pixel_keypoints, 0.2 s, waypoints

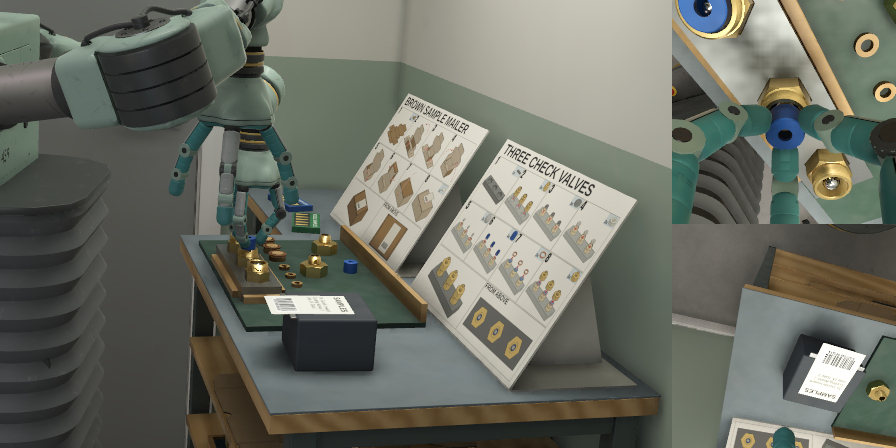R -127 -32 1351, -8 97 25, 0 -25 97, 142, tips 0 -82 147, 71 41 147, -71 41 147. L -144 21 1844, -7 97 25, 97 0 26, 19, tips 0 19 146, 15 -8 146, -15 -8 146. Base. Camera 572, 7 -97 -25

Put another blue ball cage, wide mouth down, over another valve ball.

R400312500389483500401437500 L416416501418523500404522502t500493497i491506495m510506495 B500500500
